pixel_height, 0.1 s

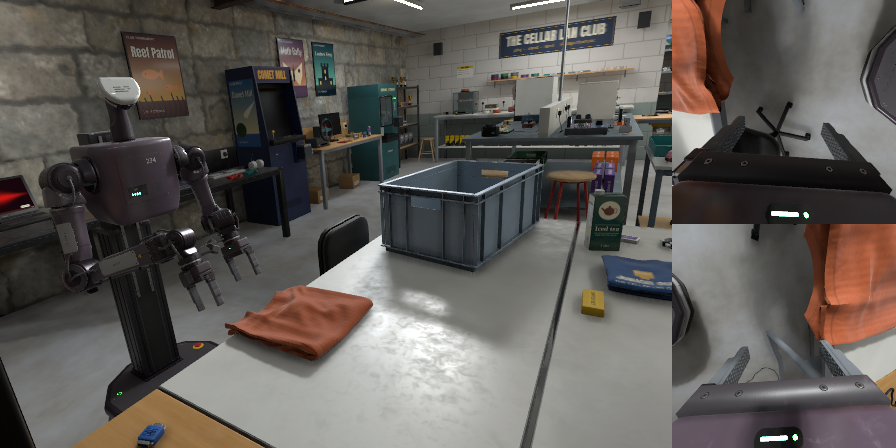R -418 546 1059, 33 92 -24, 74 -40 -54, 101. L -355 555 1280, 33 92 -23, -74 40 54, 110. Base. Camera 589, -2 30 96, 100 8 0

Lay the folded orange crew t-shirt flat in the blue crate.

R210305037493499490502 L249276028492500490500 B500500500
